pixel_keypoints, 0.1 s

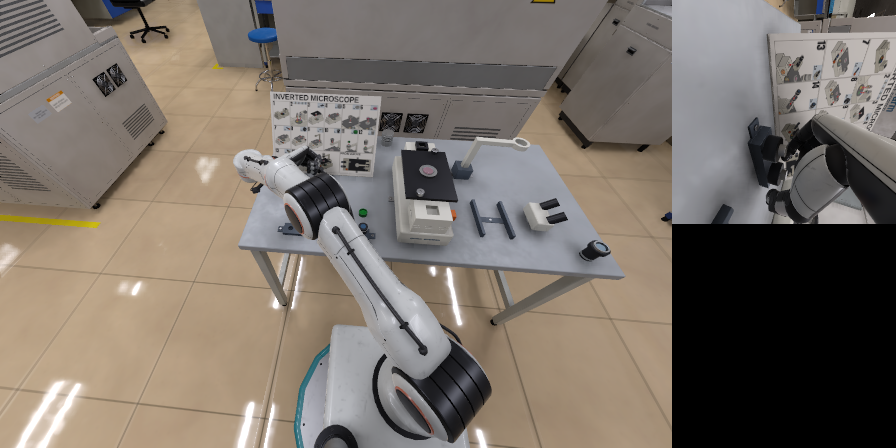R -56 -174 965, 81 40 42, 9 -80 59, 35, tips 21 28 176, 22 105 178, 8 62 105, -14 57 94, -31 55 85. Base. Camera 1434, 0 -60 -80

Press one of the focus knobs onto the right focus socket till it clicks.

R458410499484438503486427496i499500500m500500500r500500500l501500500 B500500500
